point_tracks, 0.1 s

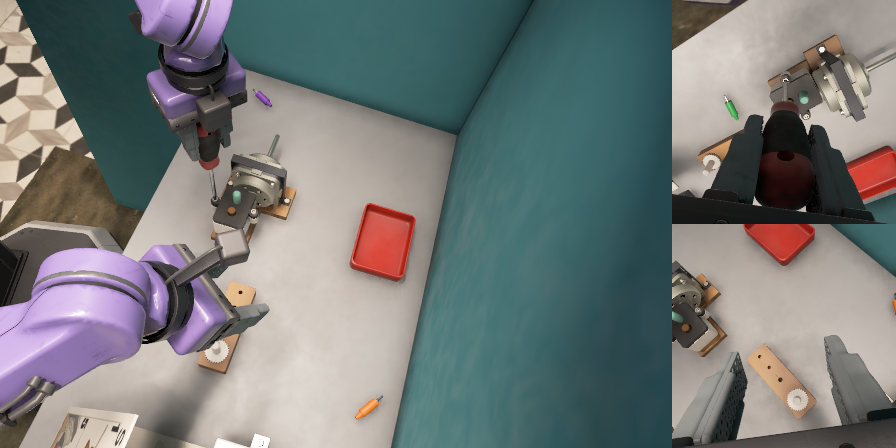R -112 75 580, 34 6 94, 64 72 -27, 60. L -165 -106 661, -13 45 88, 82 -45 35, 33. Camera 788, 13 -45 -88
0: (165.7, 298.4, 0.467)
1: (214.2, 263.4, 0.591)
2: (256.3, 317.7, 0.569)
10: (195.7, 73.1, 0.555)
11: (224.0, 131.7, 0.670)
12: (186.4, 148.0, 0.651)

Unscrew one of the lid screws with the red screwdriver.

0: (166.1, 298.4, 0.467)
1: (214.5, 263.4, 0.591)
2: (256.6, 317.6, 0.569)
10: (197.2, 74.3, 0.556)
11: (210.5, 134.1, 0.667)
12: (202.7, 146.2, 0.657)
